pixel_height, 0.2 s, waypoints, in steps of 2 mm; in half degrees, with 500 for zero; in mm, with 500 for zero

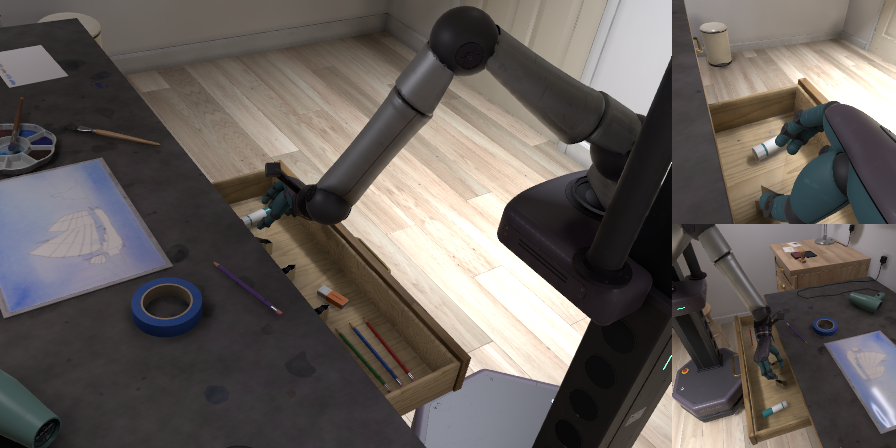R -46 869 1126, -56 81 18, 15 -11 98, 49, tips 15 15 124, 24 79 125, 6 79 125, -10 41 65, -22 39 59. Camera 1628, 7 62 78, 99 -11 0

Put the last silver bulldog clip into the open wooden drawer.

R268175423499500500509t500495500i500504500m500504500r500499501l500500500
